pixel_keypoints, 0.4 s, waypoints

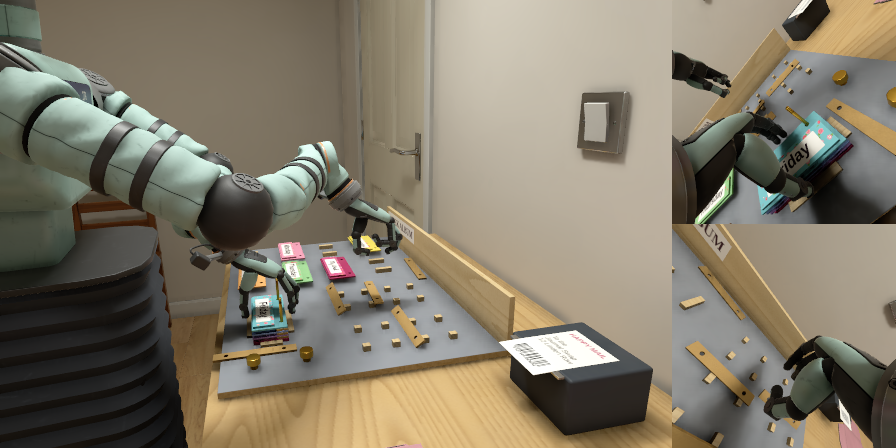R 78 60 840, 8 99 12, 99 -9 7, 15, tips 14 20 91, 14 59 92, 5 36 62. L -118 150 792, 5 96 27, -98 9 -17, 67, tips 13 1 104, 18 -79 105, 3 -79 105. Base. Camera 392, -4 -96 -27

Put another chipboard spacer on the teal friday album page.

R536450500530548500551545500t500500500i500500500m499500500 L426515495405617494458608496t500500500i500500500m500500500 B500500500
